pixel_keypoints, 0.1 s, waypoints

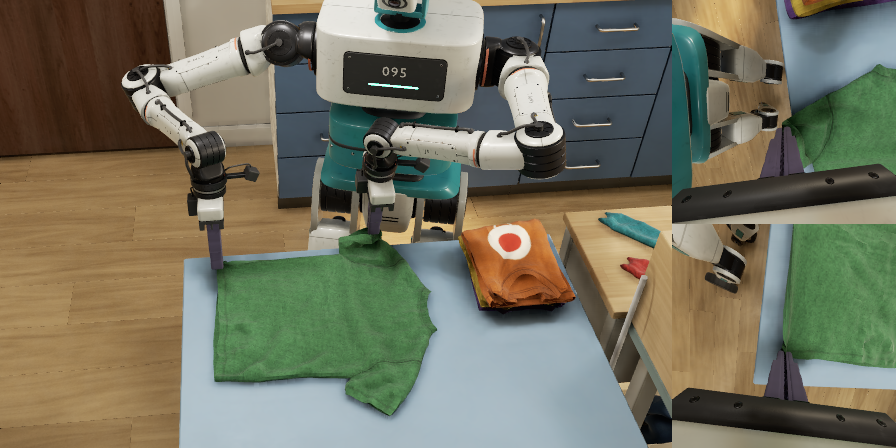R -245 77 1708, 0 84 54, 12 53 -84, 2. L 80 6 1781, -4 66 75, 11 75 -65, 2. Base. Camera 2037, 2 -75 -66

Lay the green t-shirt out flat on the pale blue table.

R376479496381549496381556499 L538441496535502498533495496 B500500500
